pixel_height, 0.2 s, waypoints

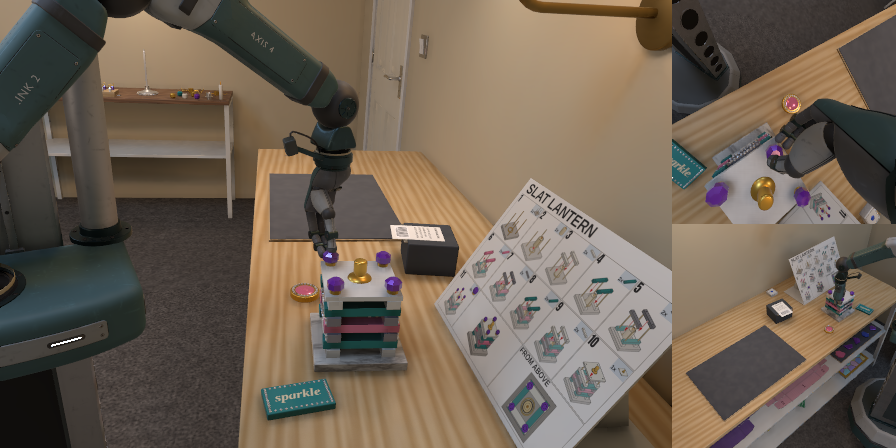R 5 385 807, 23 80 -56, -30 60 74, 21, tips 15 29 124, 21 65 125, 4 65 125. Base. Camera 545, 2 39 92, 100 -5 0

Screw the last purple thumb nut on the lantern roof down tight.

R325247160500416500499t500500500i500500500m500499500 B500500500
